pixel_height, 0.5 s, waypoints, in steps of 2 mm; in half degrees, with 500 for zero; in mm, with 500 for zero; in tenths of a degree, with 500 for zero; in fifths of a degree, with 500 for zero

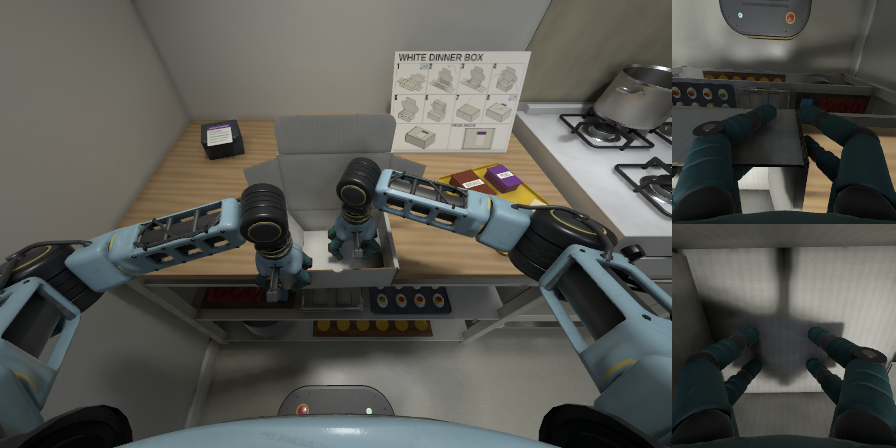R 40 516 323, 0 100 0, -100 0 -3, 46, tips 19 -32 131, 19 31 131, -19 32 131, -19 -32 131. L -103 492 231, 0 100 0, -100 0 -4, 20, tips 19 22 128, 19 -15 127, -19 -18 128, -19 23 129. Base. Head 0 52. Camera 1373, 0 79 62, 100 0 0

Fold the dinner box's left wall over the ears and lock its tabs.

R352251424500500500496t500503500i500499500m500496500r500499500 L286282433499500500499t500501502i500495503m500499502r500497501 B500500500
